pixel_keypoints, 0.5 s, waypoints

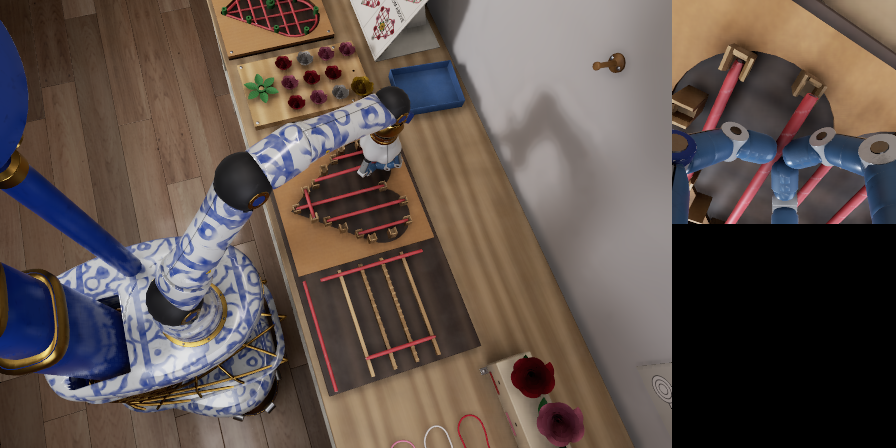R 93 -139 1172, -5 34 94, 30 90 -31, 5, tips 0 -14 132, 6 5 132, -8 5 132. Base. Camera 1092, 6 -34 -94

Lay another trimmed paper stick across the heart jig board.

R544375504536408502538418504t500503499i497497497m503497498 B500500500
